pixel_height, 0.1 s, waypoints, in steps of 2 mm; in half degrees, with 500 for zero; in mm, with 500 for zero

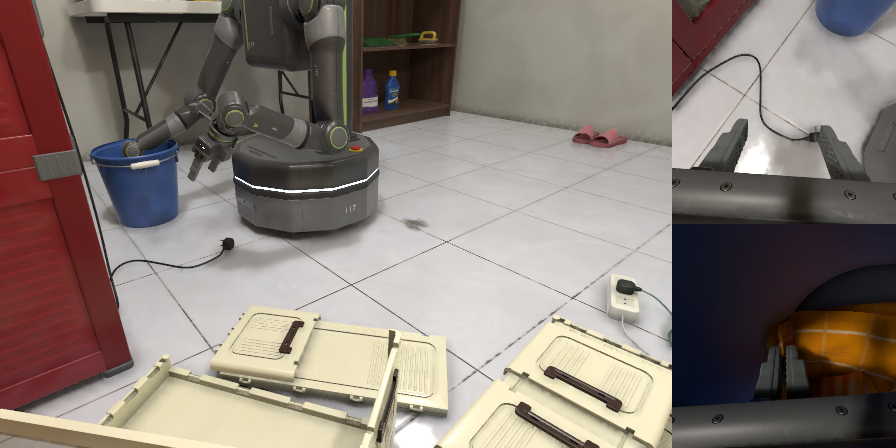R -627 570 1444, 41 91 5, -87 40 -29, 5. L -358 344 1079, -53 81 24, 41 0 91, 70. Camera 634, 0 42 91, 100 1 0

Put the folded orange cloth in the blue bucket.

R166196038499500501502 L202170146500500500500
